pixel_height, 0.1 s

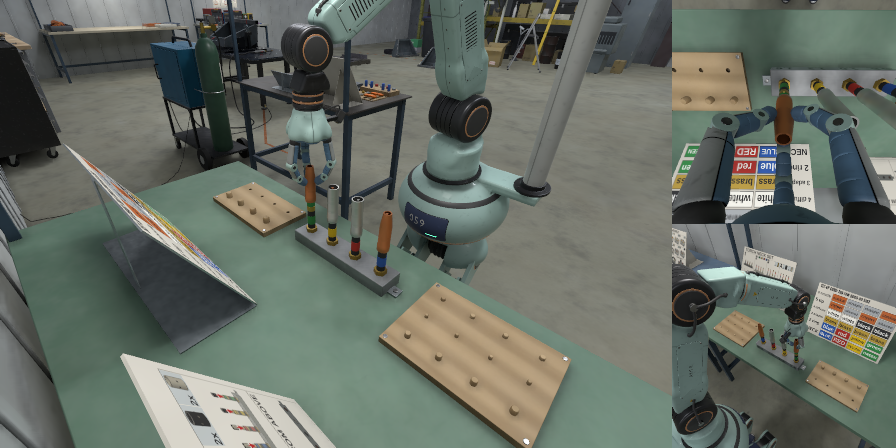R -52 325 662, -1 100 0, 27 0 -96, 19, tips 0 -18 146, 15 9 146, -15 8 146. Base. Camera 496, 1 56 83, 100 -2 0

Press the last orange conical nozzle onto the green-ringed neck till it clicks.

R309176171500500500485t501513494i484491490m513492493 B500500500
